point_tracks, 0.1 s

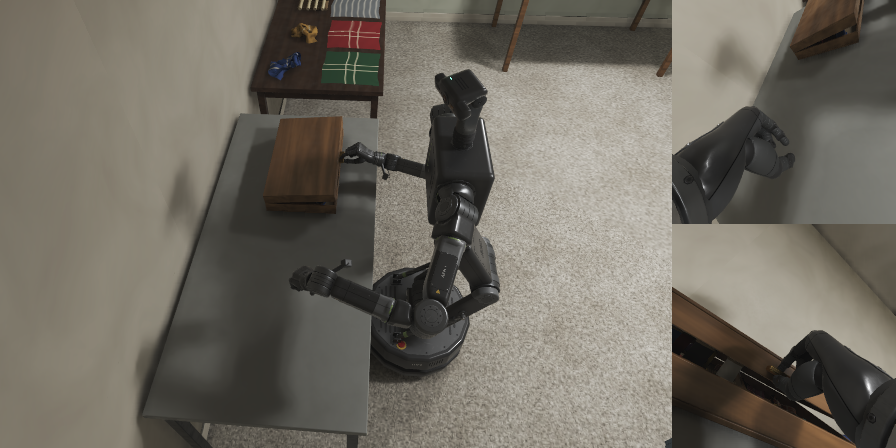R 31 -290 2064, -93 19 32, -36 -60 -71, 0, tips 17 36 124, 17 54 124, 7 45 62, -10 43 56, -22 42 50. L -86 209 1505, 2 62 78, 61 61 -50, 5, tips 15 -32 124, 16 -61 125, 7 -44 74, -9 -41 66, -21 -39 60. Base. Camera 2336, -2 -62 -78
0: (367.8, 150.9, 2.026)
1: (342.7, 159.0, 2.071)
2: (341.1, 155.8, 2.057)
3: (0.017, 0.036, 0.124)
4: (0.017, 0.054, 0.124)
5: (0.007, 0.045, 0.062)
6: (-0.010, 0.043, 0.056)
7: (-0.022, 0.042, 0.050)
10: (305.8, 267.6, 1.411)
11: (310.6, 290.6, 1.499)
12: (306.0, 285.2, 1.512)
13: (0.015, -0.032, 0.124)
14: (0.016, -0.061, 0.125)
15: (0.007, -0.044, 0.074)
16: (-0.009, -0.041, 0.066)
17: (-0.021, -0.039, 0.060)
base: (0.000, 0.000, 0.000)

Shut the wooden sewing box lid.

0: (367.9, 152.0, 2.033)
1: (343.0, 160.2, 2.078)
2: (341.4, 157.0, 2.064)
3: (0.020, 0.063, 0.112)
4: (0.021, 0.033, 0.114)
6: (-0.010, 0.044, 0.056)
10: (305.8, 267.6, 1.411)
11: (310.7, 290.7, 1.499)
12: (306.0, 285.3, 1.512)
14: (0.016, -0.062, 0.125)
